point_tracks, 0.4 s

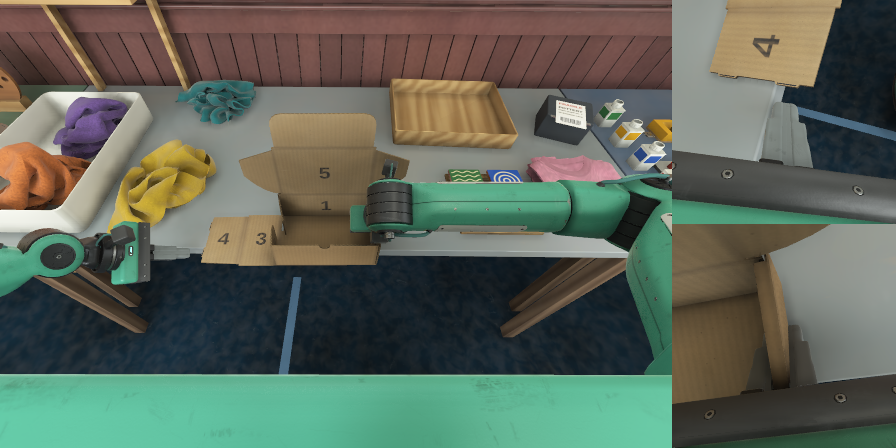R 82 7 682, -1 16 99, 100 0 1, 9. L -329 63 647, 58 9 81, 11 98 -18, 0. Base. Head 0 54. Camera 1342, 0 -59 -81
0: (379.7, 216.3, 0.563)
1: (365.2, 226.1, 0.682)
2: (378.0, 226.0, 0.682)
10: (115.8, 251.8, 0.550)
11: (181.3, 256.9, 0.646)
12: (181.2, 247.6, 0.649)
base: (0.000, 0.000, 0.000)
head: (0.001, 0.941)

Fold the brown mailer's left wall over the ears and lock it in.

0: (380.1, 217.8, 0.567)
1: (366.4, 227.3, 0.685)
2: (377.2, 227.4, 0.685)
10: (130.8, 259.1, 0.575)
11: (191.7, 263.1, 0.671)
12: (191.5, 253.9, 0.675)
